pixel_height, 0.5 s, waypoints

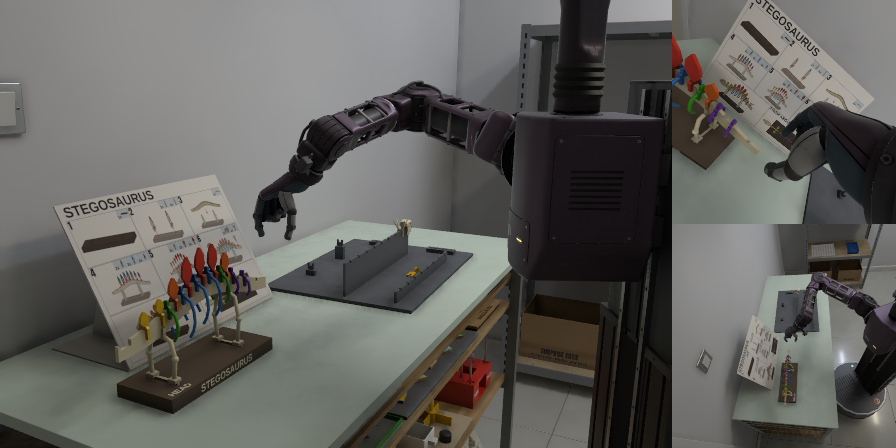R -112 277 1150, -4 99 -10, -91 1 42, 27, tips 13 12 105, 12 68 105, 5 37 63, -9 34 55, -18 33 50. Base. Camera 474, 0 22 98, 100 0 0

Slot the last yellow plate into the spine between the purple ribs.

R322233171486507501481t500515498i501483498m500500498r500500498l500500500 B500500500
